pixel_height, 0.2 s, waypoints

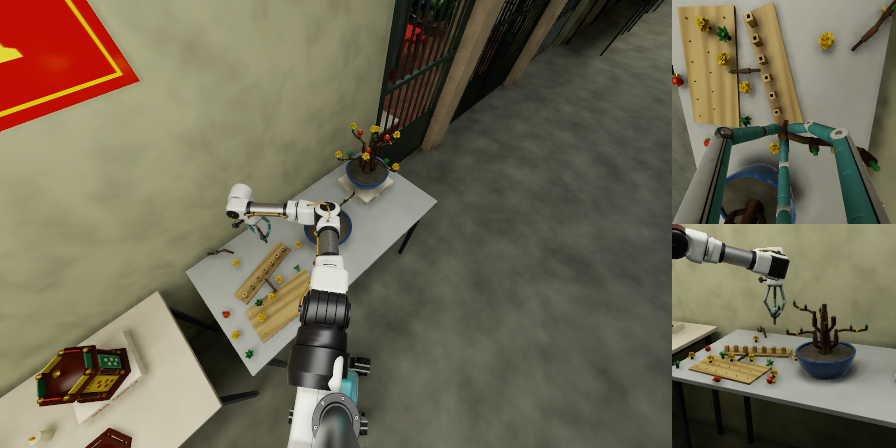R -352 1054 578, 10 99 -11, -21 13 97, 10, tips 0 -11 199, 10 6 199, -9 5 200. Base. Head -83 58. Camera 1253, 0 85 53, 100 0 0

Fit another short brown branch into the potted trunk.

R272225224501512500490t500511497i488492495m513491495 B500500500 E500500
